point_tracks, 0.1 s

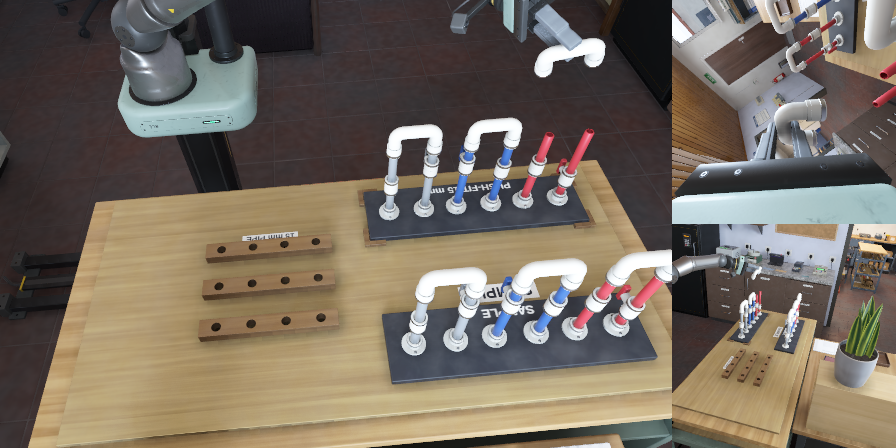R 335 -256 709, 53 78 -34, 32 18 93, 20. Base. Camera 803, -4 -60 -80
0: (514.1, -7.1, 0.749)
1: (569.8, 37.5, 0.690)
2: (566.6, 51.9, 0.727)
base: (0.000, 0.000, 0.000)

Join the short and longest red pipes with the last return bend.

0: (517.4, 13.8, 0.781)
1: (574.3, 55.8, 0.725)
2: (571.5, 64.2, 0.743)
